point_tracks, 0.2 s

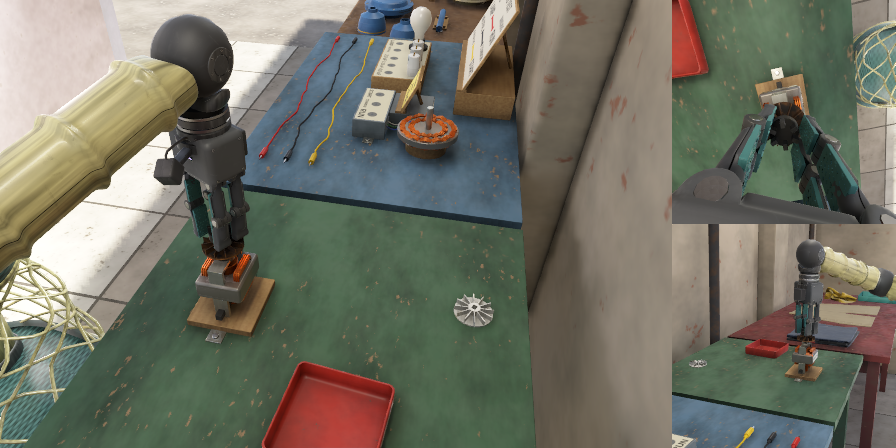R -157 1 721, -1 79 62, -74 -42 53, 31. Camera 1389, 0 -78 -63
0: (206.3, 145.6, 0.647)
1: (230.9, 231.5, 0.708)
2: (207.5, 215.8, 0.735)

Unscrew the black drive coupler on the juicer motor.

0: (206.7, 145.7, 0.647)
1: (232.9, 238.3, 0.697)
2: (206.4, 209.5, 0.746)
